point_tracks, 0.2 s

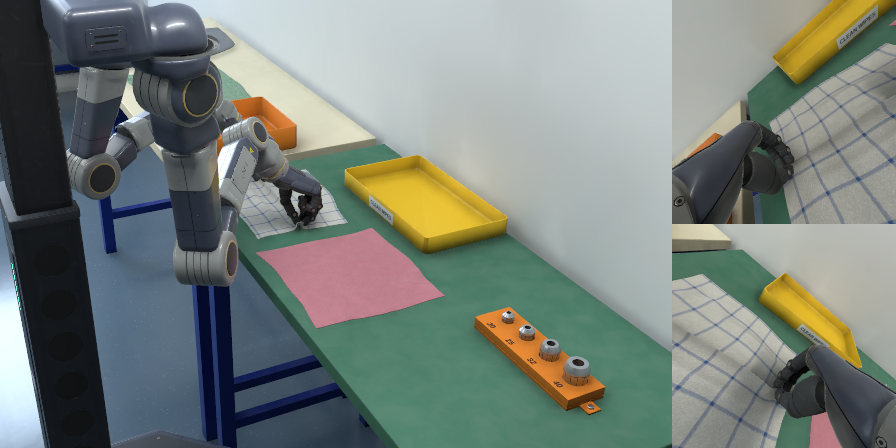R -75 -11 1793, 0 87 49, 90 -21 37, 0, tips 15 41 123, 23 53 125, 6 54 124, -10 42 58, -21 41 53. L -174 -110 1974, 0 88 48, -90 21 -38, 0, tips 16 -41 123, 23 -54 124, 6 -52 124, -10 -42 58, -22 -41 53. Base. Camera 858, 2 -88 -48
0: (297.8, 165.0, 1.735)
1: (294.3, 218.7, 1.790)
2: (303.2, 216.7, 1.797)
3: (0.015, 0.041, 0.123)
4: (0.023, 0.053, 0.125)
5: (0.006, 0.054, 0.124)
6: (-0.010, 0.042, 0.058)
7: (-0.021, 0.041, 0.053)
10: (256.0, 125.4, 1.916)
11: (254.1, 175.4, 1.970)
12: (262.4, 173.7, 1.978)
13: (0.016, -0.041, 0.123)
14: (0.023, -0.054, 0.124)
15: (0.006, -0.052, 0.124)
16: (-0.010, -0.042, 0.058)
17: (-0.022, -0.041, 0.053)
base: (0.000, 0.000, 0.000)

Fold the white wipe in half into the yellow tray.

0: (298.3, 165.3, 1.735)
1: (294.4, 219.2, 1.788)
2: (303.4, 217.3, 1.796)
3: (0.017, 0.054, 0.118)
4: (0.022, 0.045, 0.122)
5: (0.006, 0.049, 0.122)
6: (-0.010, 0.043, 0.056)
7: (-0.022, 0.042, 0.051)
10: (256.6, 125.6, 1.916)
11: (254.0, 175.7, 1.970)
12: (262.3, 174.2, 1.977)
13: (0.016, -0.053, 0.118)
14: (0.022, -0.047, 0.122)
15: (0.006, -0.048, 0.121)
16: (-0.010, -0.042, 0.057)
17: (-0.021, -0.042, 0.051)
